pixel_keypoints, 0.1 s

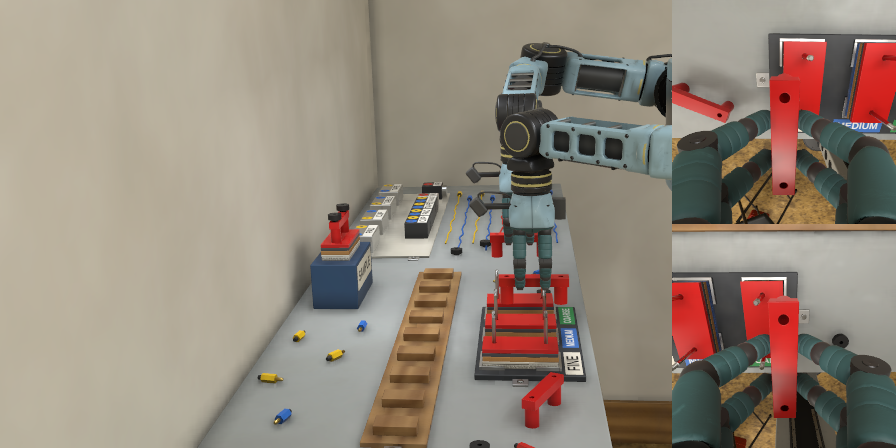R 329 20 1693, 6 97 24, 18 -25 95, 14, tips 19 -15 130, 19 15 131, -19 15 131, -19 -15 131. L 297 81 1427, 6 97 24, 18 -25 95, 14, tips 19 15 130, 19 -15 130, -19 -15 131, -19 15 131. Base. Camera 596, -6 -97 -24

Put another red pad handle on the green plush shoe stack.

R680421499681522503681517495t500514495i500475488m500474487r500526487 L693464499694576495694582504t500486494i500525487m500524487r500475488 B500500500
